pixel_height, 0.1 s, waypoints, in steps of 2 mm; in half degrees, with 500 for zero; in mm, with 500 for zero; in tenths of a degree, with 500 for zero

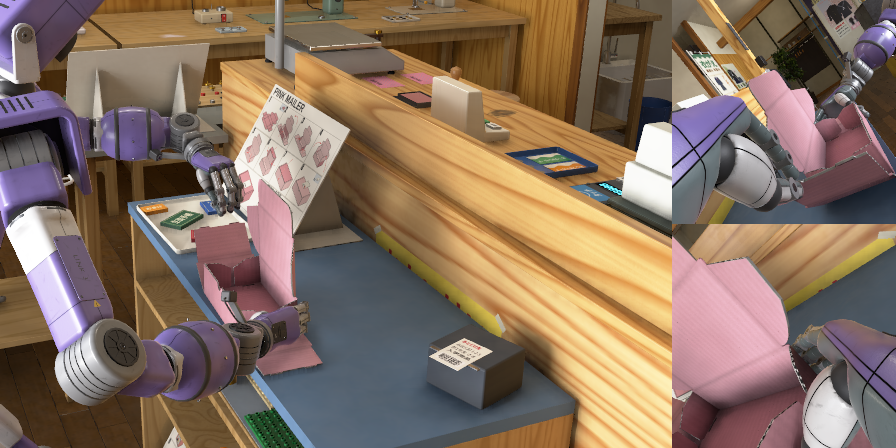R -105 829 1613, -34 31 89, 94 0 35, 96, tips -10 -18 115, 22 120 115, 6 112 126, -11 113 120. L -212 741 1910, 32 84 -44, -48 54 69, 0, tips 18 -39 125, 21 -55 125, 4 -54 125, -13 -55 122. Base. Camera 1670, 1 37 93, 100 -3 0

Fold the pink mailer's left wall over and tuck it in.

R265313420500500500500t495512502i500501500m498493500r497493502 L220207461495498497501t500500499i499500500r500499500 B500500500
